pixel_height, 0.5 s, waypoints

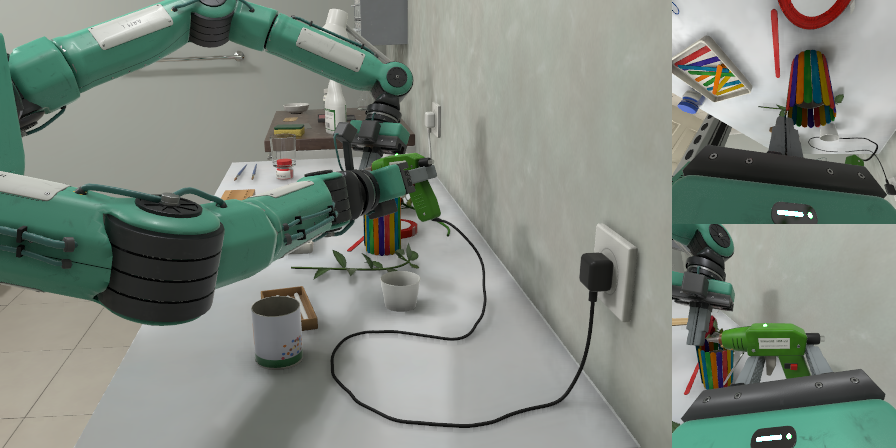R 116 257 1041, 69 3 72, 68 -37 -63, 55. L 41 309 1205, -30 84 -46, 85 1 -53, 1. Base. Camera 438, -1 30 95, 100 4 0

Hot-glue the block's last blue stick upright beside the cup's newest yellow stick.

R413176182500500500500 L365187124501466500499 B500500500
